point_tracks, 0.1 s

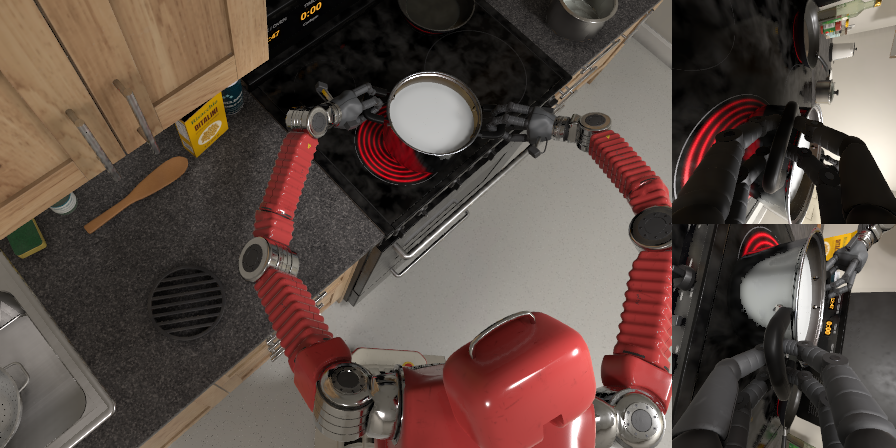R 399 -263 1416, -86 -21 47, -34 -47 -82, 0, tips 18 -6 146, 18 3 144, -18 4 145, -18 -5 145. L 90 -306 1406, 65 -33 68, 49 -49 -72, 10, tips 18 17 145, 18 -9 147, -18 -5 145, -18 5 145. Camera 1328, 8 -34 -94
0: (541.4, 125.4, 1.359)
1: (493.0, 121.6, 1.424)
2: (492.2, 116.7, 1.408)
3: (0.018, -0.006, 0.146)
4: (0.018, 0.003, 0.144)
5: (-0.018, 0.004, 0.145)
6: (-0.018, -0.005, 0.145)
10: (340.0, 110.7, 1.324)
11: (374.2, 97.5, 1.395)
12: (367.8, 105.2, 1.417)
13: (0.018, 0.017, 0.145)
14: (0.018, -0.009, 0.147)
15: (-0.018, -0.005, 0.145)
16: (-0.018, 0.005, 0.145)

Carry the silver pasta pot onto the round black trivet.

0: (545.4, 121.0, 1.339)
1: (496.1, 117.4, 1.403)
2: (495.3, 112.4, 1.387)
3: (0.018, 0.020, 0.129)
4: (0.018, -0.029, 0.121)
5: (-0.018, -0.029, 0.120)
6: (-0.018, 0.031, 0.120)
10: (340.3, 106.5, 1.303)
11: (373.6, 94.0, 1.378)
12: (369.2, 99.4, 1.392)
13: (0.018, -0.008, 0.132)
14: (0.018, 0.030, 0.119)
15: (-0.018, 0.030, 0.120)
16: (-0.018, -0.030, 0.120)
